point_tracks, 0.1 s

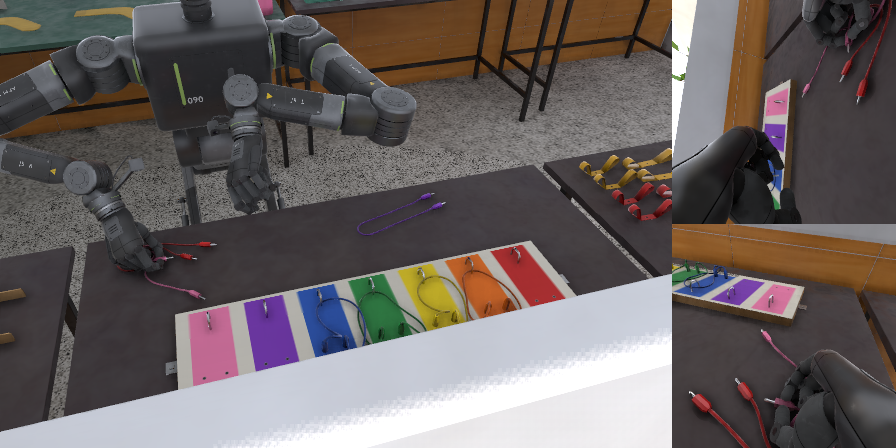R -357 80 1068, 50 58 64, 21 63 -75, 0, tips 18 35 106, 19 55 108, 6 44 63, -10 41 56, -22 41 51. L -144 -36 1039, 51 78 37, 42 -60 68, 13, tips 17 -27 106, 17 -66 108, 6 -43 74, -10 -40 66, -22 -39 60. Base. Camera 748, -1 -76 -65
0: (117.0, 228.3, 0.992)
1: (162.0, 258.6, 1.076)
2: (161.6, 265.3, 1.061)
3: (0.018, 0.035, 0.106)
4: (0.019, 0.055, 0.108)
5: (0.006, 0.044, 0.063)
6: (-0.010, 0.041, 0.056)
7: (-0.022, 0.041, 0.051)
10: (228.4, 155.8, 0.994)
11: (267.4, 200.6, 1.050)
12: (259.1, 209.9, 1.028)
13: (0.017, -0.027, 0.106)
14: (0.017, -0.066, 0.108)
15: (0.006, -0.043, 0.074)
16: (-0.010, -0.040, 0.066)
17: (-0.022, -0.039, 0.060)
base: (0.000, 0.000, 0.000)

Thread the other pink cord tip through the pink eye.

0: (116.5, 224.8, 0.987)
1: (161.3, 256.0, 1.071)
2: (160.9, 262.6, 1.056)
3: (0.018, 0.041, 0.103)
4: (0.020, 0.049, 0.105)
5: (0.007, 0.045, 0.063)
6: (-0.010, 0.043, 0.055)
7: (-0.021, 0.041, 0.051)
10: (228.3, 155.7, 0.994)
11: (267.3, 200.6, 1.050)
12: (259.1, 209.8, 1.028)
17: (-0.021, -0.039, 0.060)
